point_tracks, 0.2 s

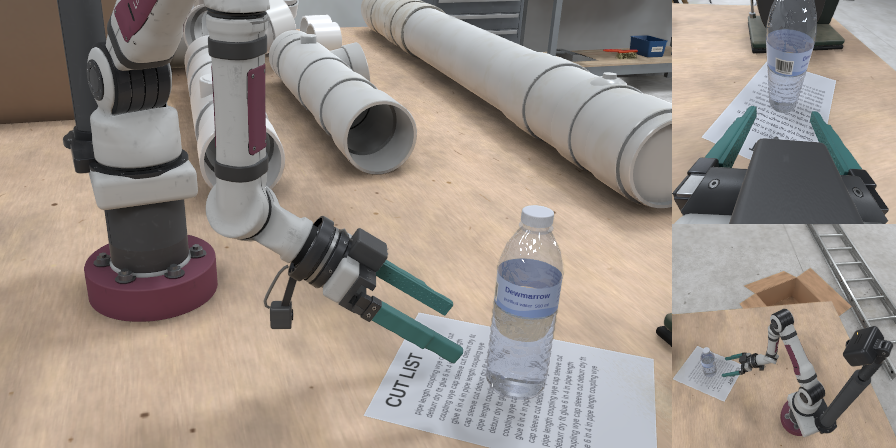R 114 107 747, 85 50 19, -4 41 -91, 80. Camera 1278, 0 -91 -41
0: (347.1, 269.0, 0.724)
1: (438.8, 300.3, 0.793)
2: (448.4, 352.0, 0.701)

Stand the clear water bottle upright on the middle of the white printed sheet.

0: (337.7, 260.9, 0.721)
1: (430.3, 293.0, 0.790)
2: (439.1, 344.0, 0.699)
